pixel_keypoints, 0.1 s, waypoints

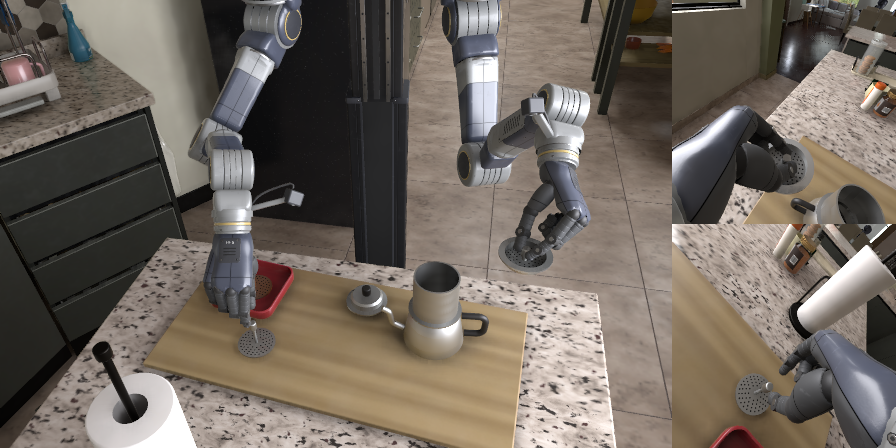R -146 146 958, 6 80 59, -4 59 -80, 14, tips 15 26 124, 15 67 126, 6 43 74, -10 40 66, -21 39 60. L 285 36 855, -57 80 18, -51 -51 69, 1, tips 15 -36 124, 16 -58 126, 7 -45 63, -10 -43 56, -22 -42 51. Base. Camera 795, -6 -78 -62

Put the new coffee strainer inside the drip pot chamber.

R403562515416633512412652516t500500500i500500500m500500500r500500499l500500500 L740437500683528502696541498t501490497i502511496m500501501r500500500l501501501 B500500500
